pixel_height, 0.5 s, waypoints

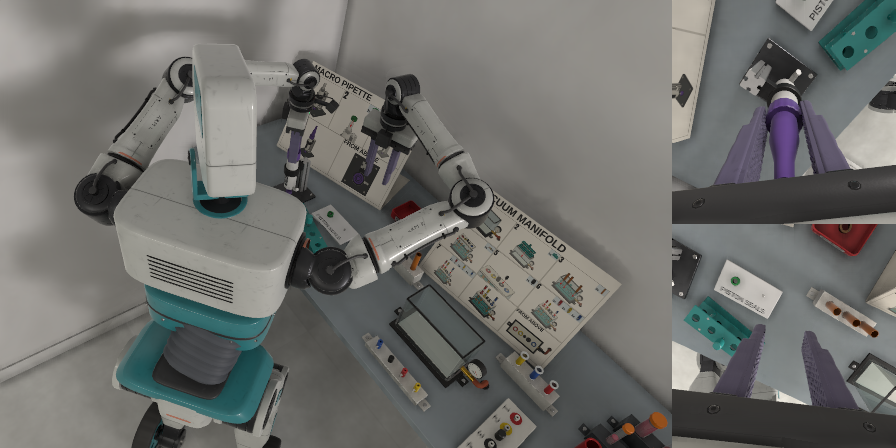R 254 890 989, 0 100 0, 86 0 -51, 42. L 41 982 1138, 0 100 0, -14 0 -99, 37. Base. Camera 1154, 12 74 67, 99 -16 0

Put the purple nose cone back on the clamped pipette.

L293153170500500500464 B500500500
